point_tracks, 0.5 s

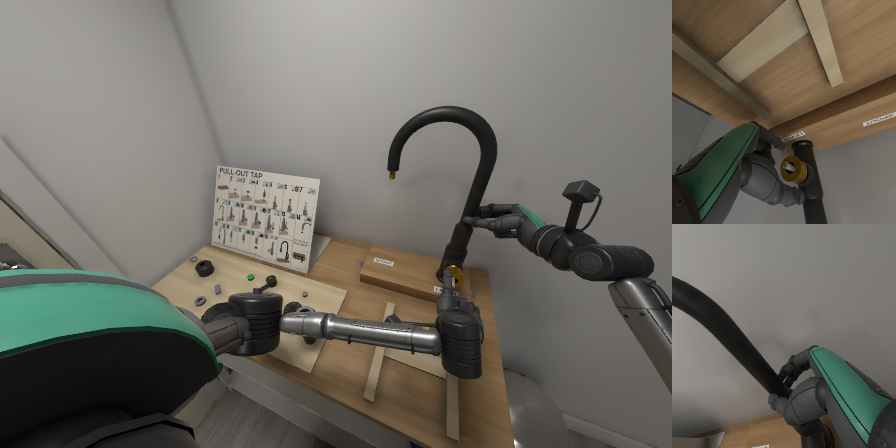R 309 -11 509, -66 -1 75, 66 -48 58, 19, tips 22 31 123, 22 66 125, 5 64 125, -10 43 56, -22 42 51. L 260 147 512, 36 -55 75, -30 -83 -47, 43, tips 15 -7 127, 15 -86 128, 6 -44 73, -10 -40 65, -21 -39 58. Base. Head 32 31. Camera 1340, -5 -81 -59
0: (542.9, 217.5, 0.419)
1: (468.5, 222.2, 0.497)
2: (473.8, 214.2, 0.520)
3: (0.022, 0.031, 0.123)
4: (0.022, 0.066, 0.125)
5: (0.005, 0.064, 0.125)
6: (-0.010, 0.043, 0.056)
7: (-0.022, 0.042, 0.051)
10: (450.0, 336.0, 0.422)
11: (447.7, 277.2, 0.498)
12: (449.4, 296.6, 0.527)
13: (0.015, -0.007, 0.127)
14: (0.015, -0.086, 0.128)
15: (0.006, -0.044, 0.073)
16: (-0.010, -0.040, 0.065)
17: (-0.021, -0.039, 0.058)
base: (0.000, 0.000, 0.000)
head: (0.566, 0.547)

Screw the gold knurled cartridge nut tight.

0: (542.0, 217.6, 0.420)
1: (468.9, 220.8, 0.503)
2: (472.2, 215.9, 0.517)
3: (0.025, 0.067, 0.105)
4: (0.020, 0.047, 0.119)
5: (0.006, 0.047, 0.117)
7: (-0.021, 0.042, 0.051)
10: (444.7, 326.0, 0.426)
11: (435.8, 268.6, 0.509)
12: (453.6, 290.6, 0.524)
13: (0.015, 0.001, 0.124)
14: (0.015, -0.095, 0.125)
15: (0.006, -0.044, 0.074)
16: (-0.010, -0.040, 0.066)
17: (-0.021, -0.039, 0.060)
